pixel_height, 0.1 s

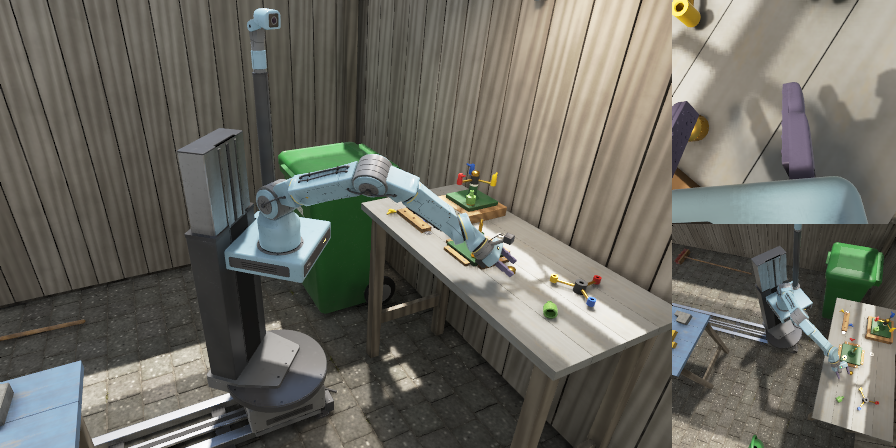R 519 761 1102, 74 57 -36, -44 0 -90, 67. Base. Camera 832, 0 48 88, 100 0 0

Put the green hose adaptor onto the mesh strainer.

R519280068500509501500 B500500500
